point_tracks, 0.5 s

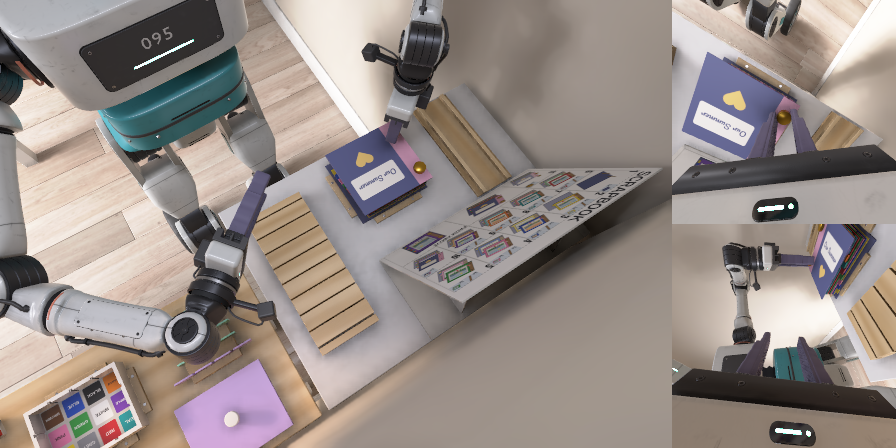R -128 -58 699, 26 -83 49, -24 44 87, 50. L 128 -204 914, -4 33 94, 33 -89 32, 26. Base. Camera 859, 4 -33 -94
0: (231.0, 250.0, 0.640)
1: (260.3, 177.2, 0.669)
2: (256.7, 198.5, 0.729)
10: (404.0, 96.5, 0.801)
11: (396.1, 121.7, 0.922)
12: (390.2, 138.6, 0.907)
base: (0.000, 0.000, 0.000)

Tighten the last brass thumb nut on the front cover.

0: (230.9, 250.0, 0.640)
1: (260.3, 177.2, 0.669)
2: (256.7, 198.5, 0.729)
10: (403.9, 96.4, 0.801)
11: (399.6, 127.2, 0.918)
12: (386.8, 132.7, 0.912)
